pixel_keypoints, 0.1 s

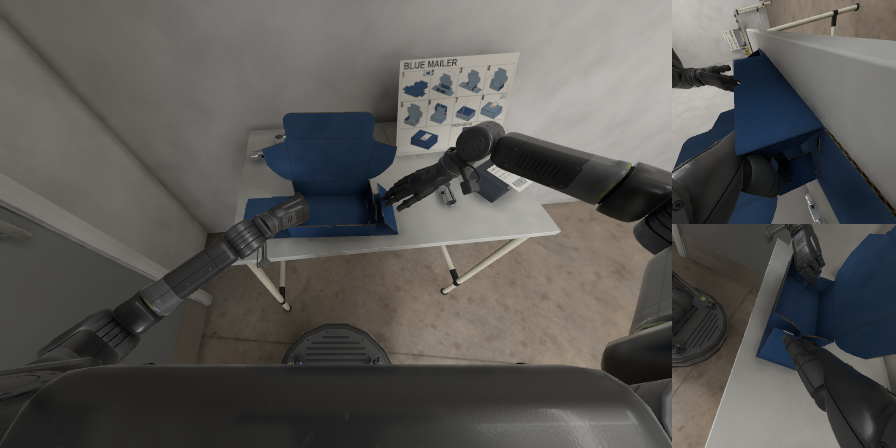R 245 -48 634, 28 57 77, -93 -5 37, 32, tips 56 104 75, 27 144 96, 6 157 97, -17 145 97, -40 123 85. L -119 -67 684, -9 -55 83, -100 6 -7, 0, tips 15 -40 124, 17 -52 125, 7 -45 62, -10 -43 56, -22 -41 51. Base. Head 0 55. Camera 588, 0 -54 -84

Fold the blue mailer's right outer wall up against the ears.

R610433488611481497591477493t500500500i500500500m500500500l500500500 L459500511456468509466468511t506480492i504520491m500500500r500500500l501501501 B500500500
